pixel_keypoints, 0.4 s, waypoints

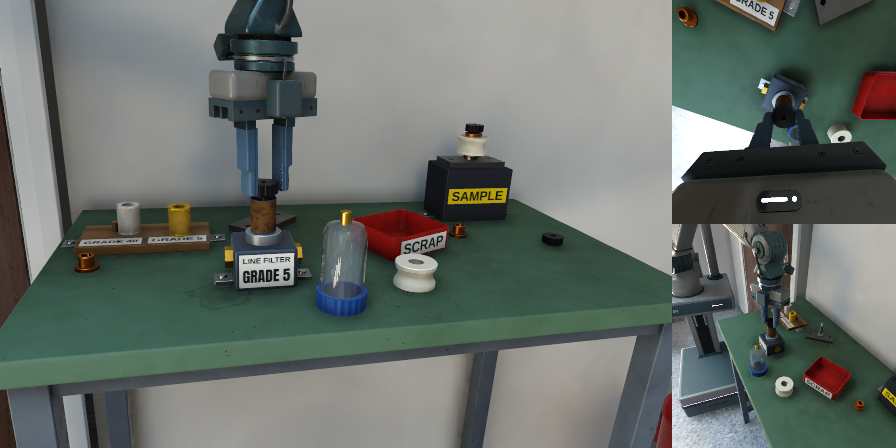R -80 -48 589, -4 95 31, 73 -19 66, 32. Camera 266, 5 -95 -32

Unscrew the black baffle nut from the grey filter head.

R424272503424441498423429507
